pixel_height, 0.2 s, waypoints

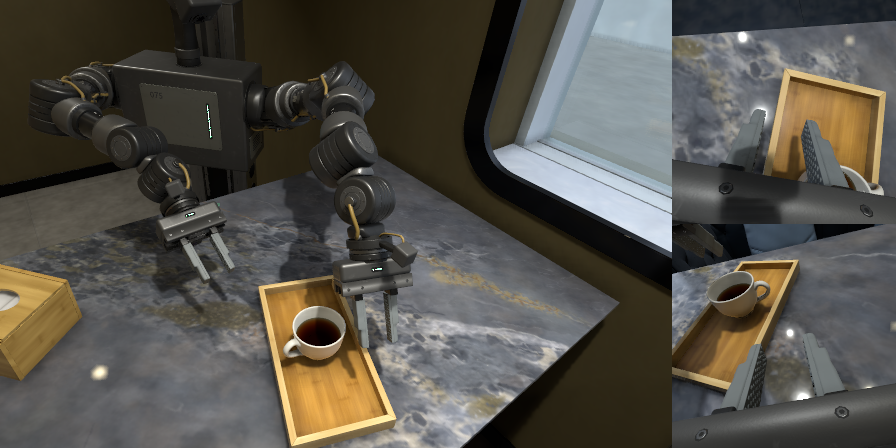R -172 508 544, 58 45 -68, -76 0 -65, 36. L 101 508 417, 16 83 -54, -96 0 -28, 36. Camera 612, 4 59 81, 100 -7 0

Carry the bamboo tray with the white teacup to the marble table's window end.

R216272098 L377337099
